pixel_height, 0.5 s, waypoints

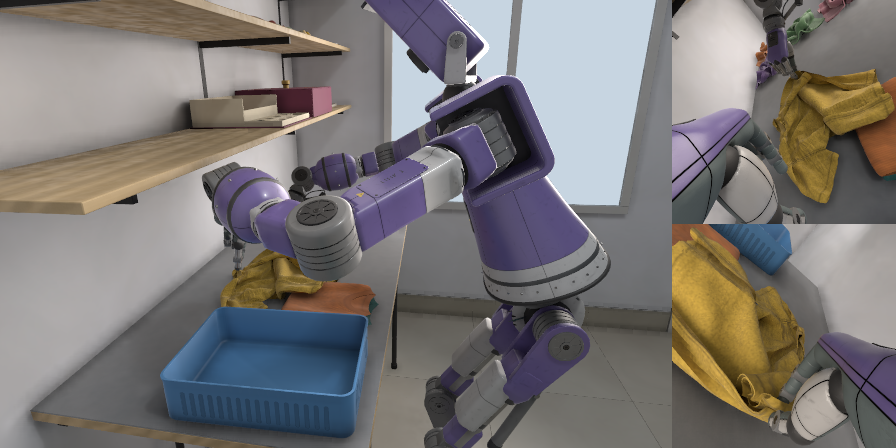R -186 494 1282, -16 99 4, -49 -5 -87, 0, tips 16 39 124, 18 54 125, 6 45 63, -10 43 56. L -228 374 892, -11 99 0, 11 1 -99, 25, tips 15 -19 124, 15 -74 126, 6 -43 74, -10 -40 66. Base. Camera 569, -1 32 95, 100 3 0

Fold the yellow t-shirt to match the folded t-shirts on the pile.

R285242060503496509500t500514495i501486494m500500500r500499501 L239258196500500500501t500500500i500499500m500500500r500500499 B500500500
